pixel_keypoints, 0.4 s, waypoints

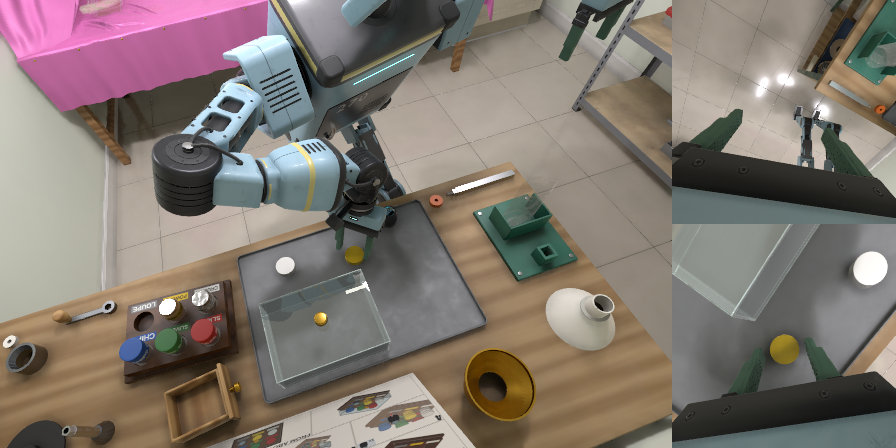R 39 55 814, -6 76 65, -91 -30 27, 56. L 535 -389 769, 8 53 85, -83 50 -24, 110. Base. Camera 769, -8 -53 -85

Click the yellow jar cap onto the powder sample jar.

R522481527533549525503533525 L779142500
